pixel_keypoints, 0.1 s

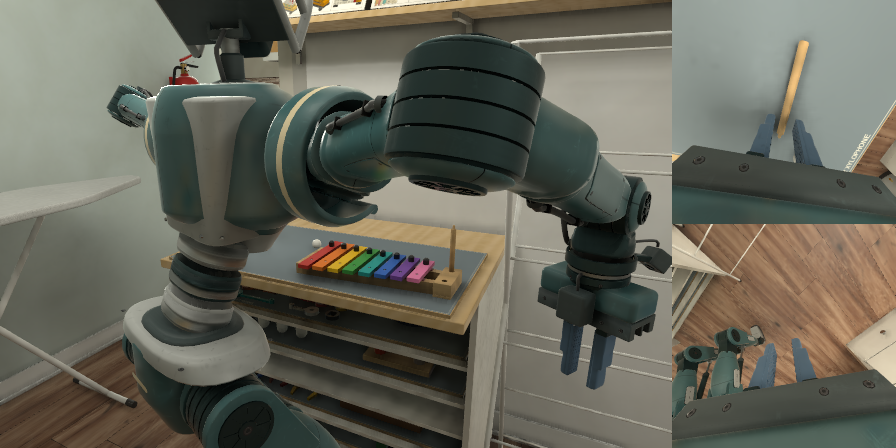R 298 177 555, 2 96 29, 49 24 -84, 23. L -287 30 1363, 3 96 29, -47 27 -84, 26. Base. Camera 460, -2 -96 -29

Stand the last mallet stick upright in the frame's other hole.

R758579500 L397462506396524506406517506 B500500500
